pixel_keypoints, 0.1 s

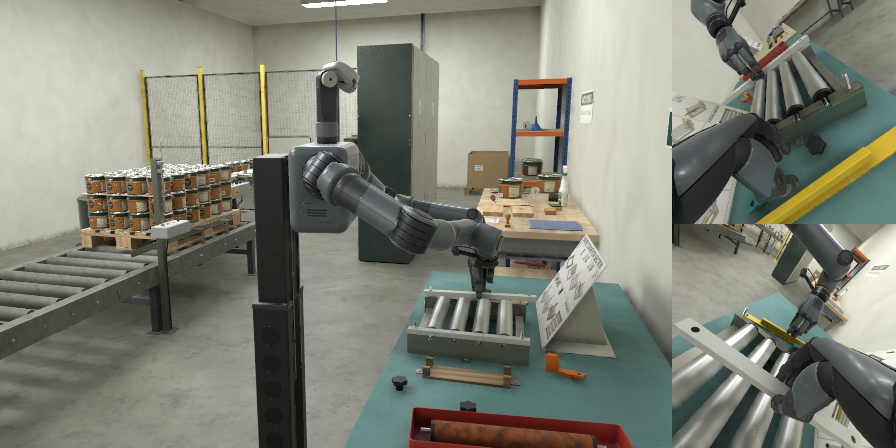R 435 206 1677, 1 97 22, 25 -22 94, 17, tips 16 29 124, 25 62 125, 6 63 124, -14 43 56. L 491 215 1944, 2 98 18, 5 -18 98, 30, tips 17 -24 124, 26 -70 124, 6 -70 125, -13 -40 67. Base. Camera 666, -1 -98 -19

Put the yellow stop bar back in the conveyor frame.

R641537531640593535640589526t502512497i499492498m500495498r500500501 L638544514636588517640595512t500500500i500501500m500500500r500500500 B500500500
